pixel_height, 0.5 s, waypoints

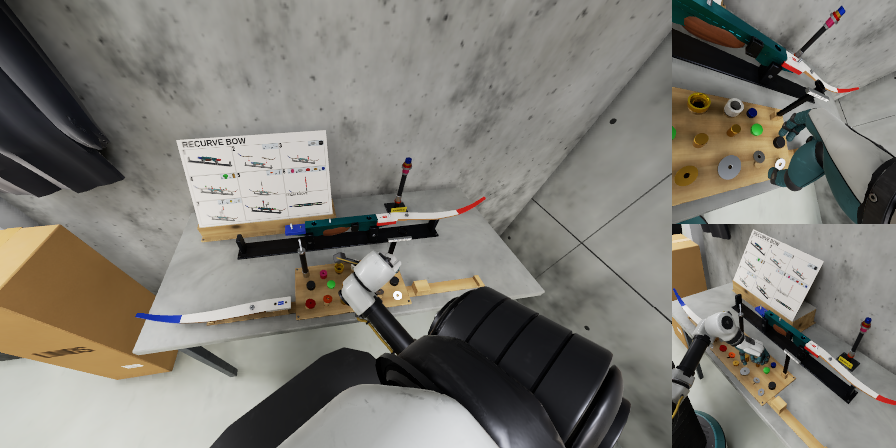R 136 639 361, 9 99 -4, 42 0 91, 51, tips 15 14 124, 24 80 125, 6 80 125, -10 40 66, -21 39 59. Base. Head -34 47. Camera 756, 0 73 68, 100 0 0

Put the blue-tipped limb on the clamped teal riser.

R378276117t500500500i500500500m500500500r500500500l500500499 B510607669
